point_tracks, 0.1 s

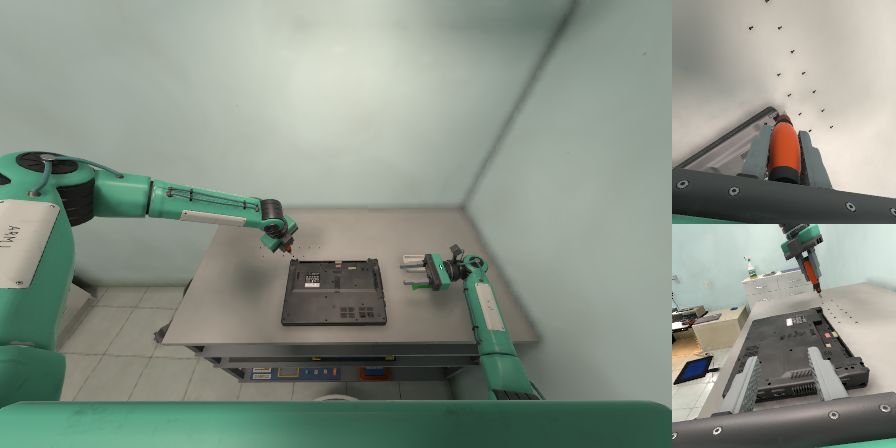R 227 162 730, -99 9 8, -1 -72 69, 50. L -174 75 787, 2 47 88, 64 -68 35, 26. Base. Head 0 46. Camera 757, 0 -69 -72
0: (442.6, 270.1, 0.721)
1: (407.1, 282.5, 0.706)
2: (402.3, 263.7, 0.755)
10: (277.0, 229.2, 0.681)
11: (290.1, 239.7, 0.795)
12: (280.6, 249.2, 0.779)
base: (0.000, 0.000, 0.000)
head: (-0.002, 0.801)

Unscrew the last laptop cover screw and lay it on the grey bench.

0: (442.7, 270.1, 0.721)
1: (407.2, 282.4, 0.706)
2: (402.4, 263.7, 0.755)
10: (287.3, 228.8, 0.677)
11: (296.8, 245.2, 0.781)
12: (291.3, 247.4, 0.777)
